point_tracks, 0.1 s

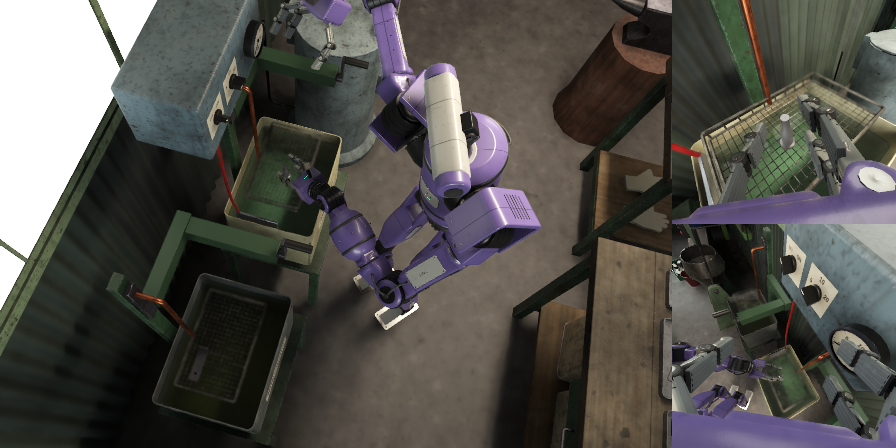R -97 -425 1340, -54 71 45, -63 -70 34, 128. L -161 -184 1851, -58 -44 68, 73 -65 21, 52. Camera 1712, 6 -39 -92
0: (321.5, 8.0, 1.287)
1: (314.1, 69.0, 1.315)
2: (277.8, 33.6, 1.365)
10: (307.2, 182.9, 1.770)
11: (295.8, 162.6, 1.859)
12: (280.0, 175.9, 1.844)

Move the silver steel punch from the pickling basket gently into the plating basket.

0: (321.6, 8.2, 1.287)
1: (314.2, 69.3, 1.316)
2: (277.9, 33.8, 1.365)
10: (311.7, 183.2, 1.734)
11: (299.9, 162.5, 1.824)
12: (283.8, 176.0, 1.809)
